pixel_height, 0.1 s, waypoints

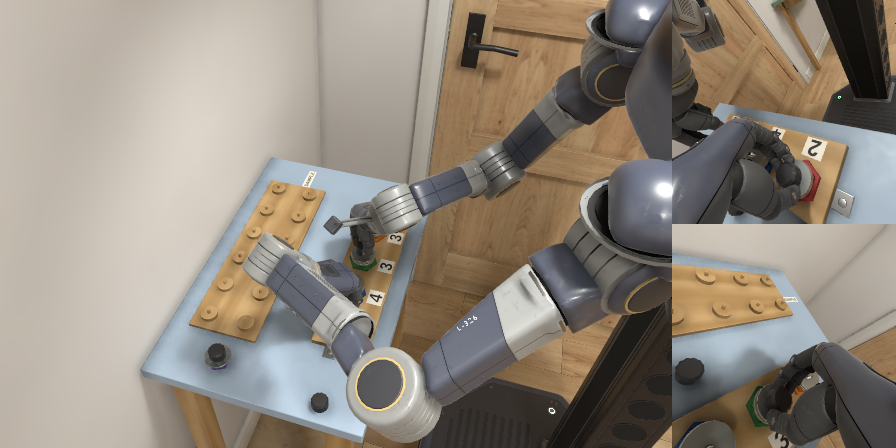R 52 877 792, 0 100 0, -26 0 96, 24, tips 15 27 124, 23 66 125, 6 66 125, -10 43 56, -22 41 51. L 2 883 632, 0 100 0, -83 0 -55, 22, tips 15 -28 124, 23 -65 126, 6 -65 125, -10 -43 56, -22 -42 51. Base. Camera 935, 0 72 70, 100 0 0

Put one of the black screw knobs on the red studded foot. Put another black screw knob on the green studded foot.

R363246057501518500485t502509498i499495499m500495498r500500500l501499501 L338313051499519500485t499491498i500504499m500505499r500500500l501501501 B500500500
